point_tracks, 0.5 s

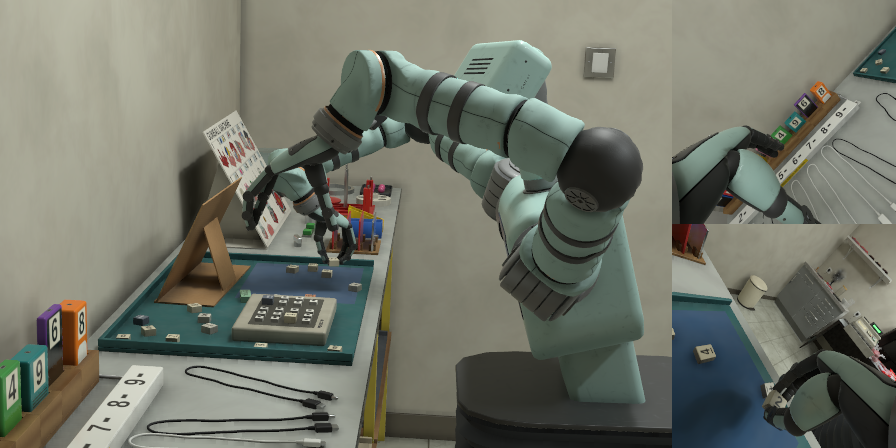R -6 66 2198, -3 98 22, 97 -2 22, 16, tips 13 25 104, 18 53 105, 3 54 105. L -54 -3 1387, -3 98 22, 100 4 -8, 81, tips 13 10 103, 18 -89 104, 3 -90 105. Base. Camera 616, 3 -98 -22
0: (333.9, 196.7, 2.172)
1: (323.2, 256.9, 2.194)
2: (341.0, 256.4, 2.202)
3: (0.013, 0.025, 0.104)
4: (0.018, 0.053, 0.105)
5: (0.003, 0.054, 0.105)
10: (293.2, 124.3, 1.361)
11: (331.7, 222.6, 1.383)
12: (251.0, 218.9, 1.391)
13: (0.013, 0.010, 0.103)
14: (0.018, -0.089, 0.104)
15: (0.003, -0.090, 0.105)
base: (0.000, 0.000, 0.000)

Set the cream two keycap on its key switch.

0: (321.6, 206.0, 2.083)
1: (317.5, 269.6, 2.100)
2: (322.1, 267.1, 2.119)
3: (0.014, 0.034, 0.101)
4: (0.018, 0.047, 0.103)
5: (0.003, 0.051, 0.104)
10: (293.1, 124.6, 1.360)
11: (331.7, 222.8, 1.383)
12: (251.0, 219.1, 1.390)
